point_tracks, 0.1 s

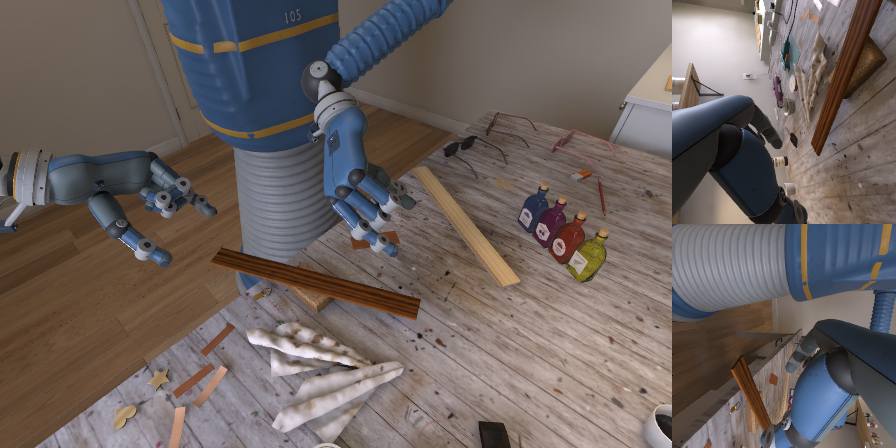R -290 11 690, 76 62 19, 35 -64 68, 74, tips 26 6 198, 27 143 199, 11 70 119, -18 64 106. L 115 -5 686, 76 63 18, 36 -63 69, 74, tips 26 -7 198, 26 -143 200, 11 -70 120, -18 -65 106. Camera 623, -4 -74 -67
0: (128.8, 188.6, 0.667)
1: (166.9, 245.5, 0.658)
2: (198.4, 213.3, 0.723)
3: (0.026, 0.006, 0.198)
4: (0.027, 0.143, 0.199)
5: (0.011, 0.070, 0.119)
6: (-0.018, 0.064, 0.106)
10: (348.4, 179.4, 0.664)
11: (401.5, 205.8, 0.718)
12: (389.2, 236.8, 0.653)
13: (0.026, -0.007, 0.198)
14: (0.026, -0.143, 0.200)
15: (0.011, -0.070, 0.120)
16: (-0.018, -0.065, 0.106)

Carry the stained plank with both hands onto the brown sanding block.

0: (127.8, 189.1, 0.667)
1: (165.6, 246.1, 0.657)
2: (197.5, 213.9, 0.722)
10: (348.9, 179.5, 0.664)
11: (402.2, 204.9, 0.718)
12: (390.7, 236.2, 0.655)
13: (0.027, -0.007, 0.198)
14: (0.027, -0.143, 0.200)
16: (-0.018, -0.065, 0.107)
